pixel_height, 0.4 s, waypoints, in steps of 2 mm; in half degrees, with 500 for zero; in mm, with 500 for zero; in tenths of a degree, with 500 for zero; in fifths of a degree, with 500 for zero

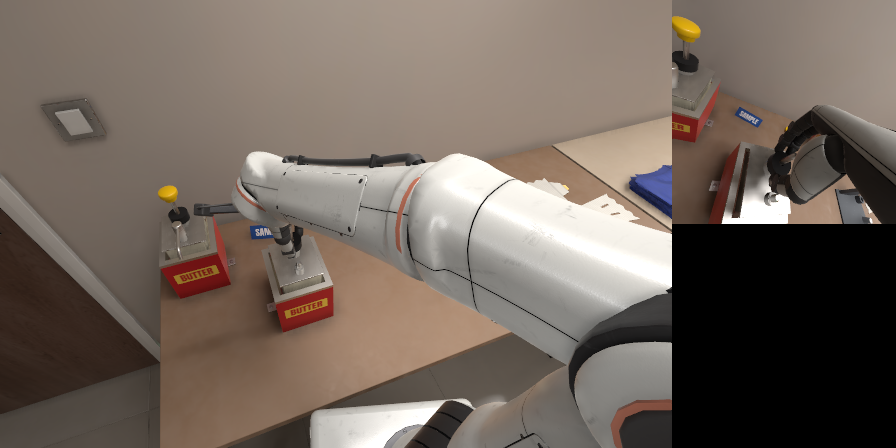R -95 544 464, 3 100 0, 4 0 100, 35, tips 20 34 176, 34 90 178, 9 90 176, -15 61 79, -31 60 72. Base. Head -4 47. Camera 1565, 0 73 68, 100 0 0

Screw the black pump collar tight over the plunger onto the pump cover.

R290237511500500500486t502515497i499493498m500493498r500501500l501500500 B500500500
